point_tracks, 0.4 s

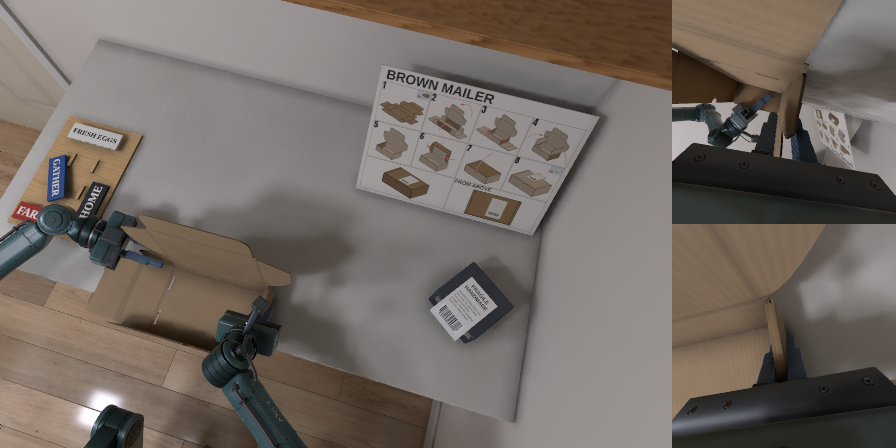R -151 185 960, 15 -23 96, 96 26 -9, 9. L -373 70 969, 90 38 22, 28 -88 38, 20. Base. Camera 1792, 0 -36 -93
0: (243.3, 337.9, 0.844)
1: (256.5, 309.3, 0.961)
2: (269.6, 313.1, 0.958)
10: (101.9, 235.1, 0.943)
11: (163.0, 247.6, 0.977)
12: (155.2, 264.6, 0.962)
base: (0.000, 0.000, 0.000)

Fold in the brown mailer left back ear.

0: (243.8, 338.2, 0.847)
1: (257.6, 309.8, 0.964)
2: (269.5, 313.3, 0.961)
10: (69.4, 223.1, 0.951)
11: (131.2, 236.7, 0.985)
12: (122.7, 253.5, 0.972)
